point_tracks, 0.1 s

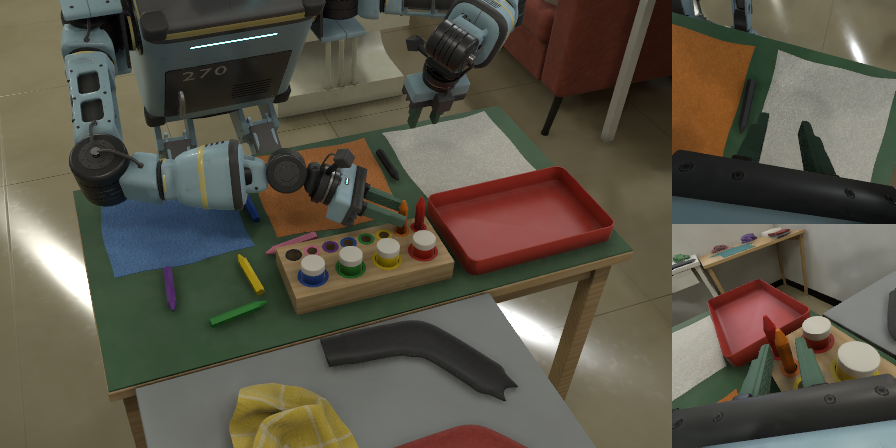R 109 -19 1358, 93 34 15, -12 66 -75, 28. L 171 -205 1528, -14 49 86, 94 -22 27, 37. Base. Camera 1731, 1 -75 -67
0: (333.6, 187.6, 1.339)
1: (398.5, 202.9, 1.376)
2: (396.9, 220.8, 1.340)
10: (438.0, 78.2, 1.424)
11: (435.7, 115.3, 1.536)
12: (409.3, 120.5, 1.520)
base: (0.000, 0.000, 0.000)

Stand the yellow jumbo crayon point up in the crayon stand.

0: (324.3, 182.5, 1.334)
1: (389.7, 198.0, 1.371)
2: (387.8, 215.9, 1.335)
